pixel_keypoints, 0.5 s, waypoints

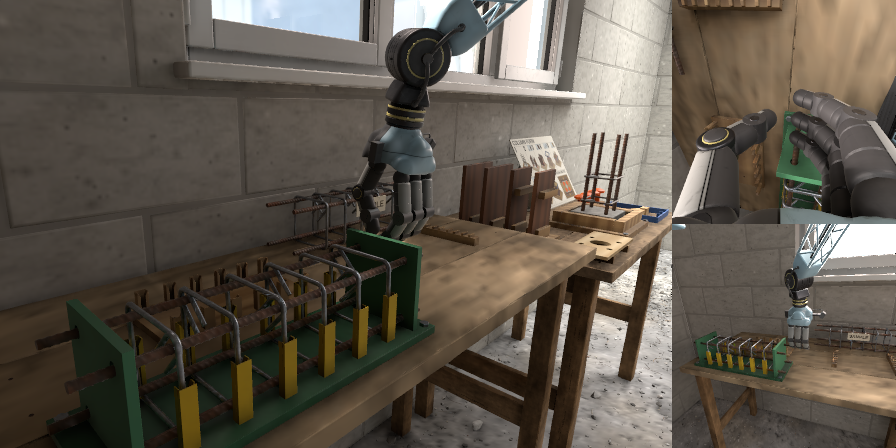R 80 7 788, -14 92 36, 70 35 -62, 18, tips 0 -22 176, 30 19 178, 0 19 178, -30 19 178. Camera 318, 2 -97 -25

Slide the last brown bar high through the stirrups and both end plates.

R569398520544490525568506512t500490500i500511500m500511500r500510500
